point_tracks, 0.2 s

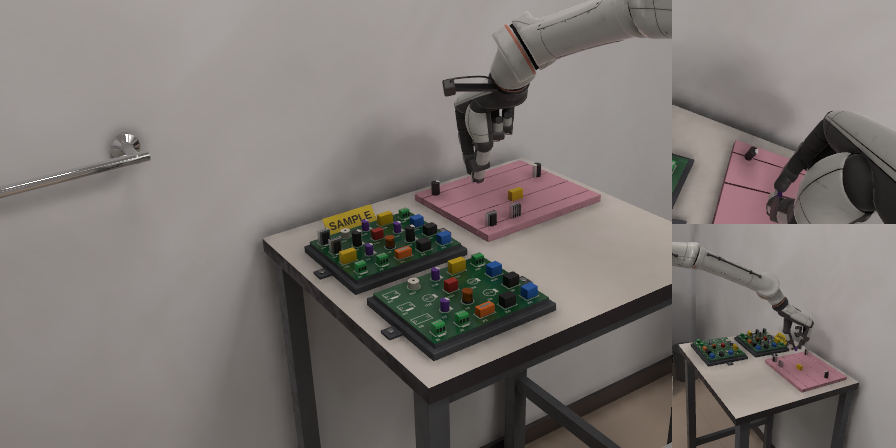R 250 -99 1449, 6 87 48, -19 -46 86, 0, tips 22 52 176, 23 82 177, 9 64 89, -15 61 80, -31 60 72. Base. Camera 654, -8 -89 -44
0: (476.2, 104.2, 1.391)
1: (476.4, 169.8, 1.440)
2: (472.6, 165.3, 1.458)
3: (0.022, 0.052, 0.176)
4: (0.023, 0.082, 0.177)
5: (0.009, 0.064, 0.089)
6: (-0.015, 0.061, 0.080)
7: (-0.031, 0.060, 0.072)
base: (0.000, 0.000, 0.000)

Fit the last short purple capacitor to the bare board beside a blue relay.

0: (474.7, 108.4, 1.374)
1: (475.1, 174.7, 1.423)
2: (473.3, 169.9, 1.440)
3: (0.022, 0.061, 0.174)
4: (0.024, 0.073, 0.174)
6: (-0.015, 0.060, 0.080)
